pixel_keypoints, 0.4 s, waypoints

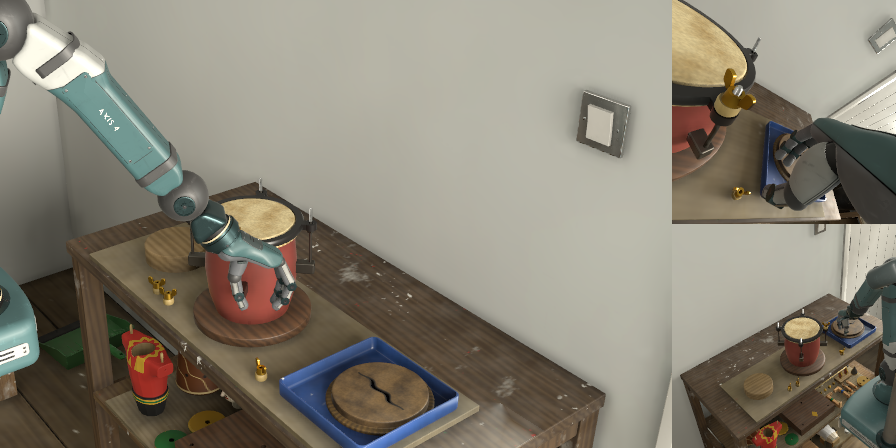R -124 125 1594, -2 88 47, 98 -7 18, 36, tips 15 21 125, 24 72 125, 6 73 125. Base. Camera 1029, 2 -88 -47

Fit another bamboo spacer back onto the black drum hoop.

R423629541406721540441715540t500500500i500501500m500499500 B500500500
